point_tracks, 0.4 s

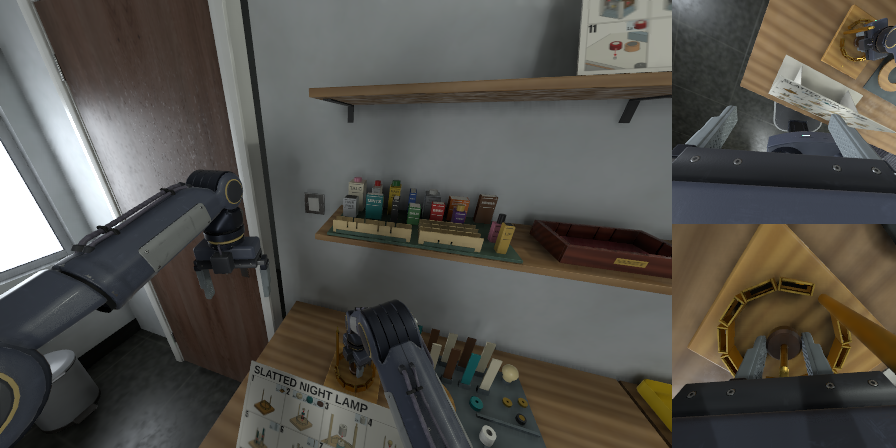R 69 506 793, 0 91 42, 45 37 -81, 41. L -210 144 483, 0 91 41, 100 -2 5, 110. Base. Camera 1591, 0 -91 -41
0: (355.9, 342.8, 0.743)
1: (350.2, 358.6, 0.817)
2: (359.2, 374.0, 0.768)
10: (226.5, 240.9, 0.434)
11: (268.0, 288.7, 0.486)
12: (206.6, 290.9, 0.480)
base: (0.000, 0.000, 0.000)

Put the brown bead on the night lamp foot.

0: (356.1, 342.9, 0.743)
1: (349.5, 357.2, 0.823)
2: (360.3, 375.9, 0.762)
10: (226.5, 241.0, 0.433)
11: (268.1, 288.8, 0.486)
12: (206.6, 290.9, 0.480)
